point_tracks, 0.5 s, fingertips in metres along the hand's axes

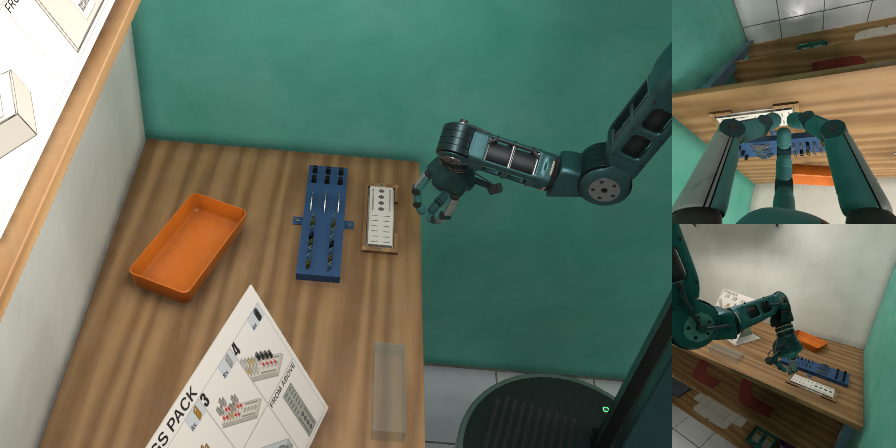R 192 -27 1725, -32 64 70, -65 40 -65, 10, tips 0 -13 153, 11 7 153, -11 7 153. Base. Camera 1292, 6 -71 -70
0: (452.6, 170.2, 1.640)
1: (432.5, 207.3, 1.734)
2: (424.2, 212.8, 1.715)
3 thumb: (0.000, -0.013, 0.153)
4 index: (0.011, 0.007, 0.153)
5 middle: (-0.011, 0.007, 0.153)
base: (0.000, 0.000, 0.000)

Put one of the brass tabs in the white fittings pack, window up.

0: (452.1, 170.6, 1.640)
1: (432.2, 207.6, 1.734)
2: (423.7, 213.3, 1.714)
4 index: (0.012, 0.007, 0.152)
5 middle: (-0.012, 0.007, 0.153)
base: (0.137, 0.007, 0.110)
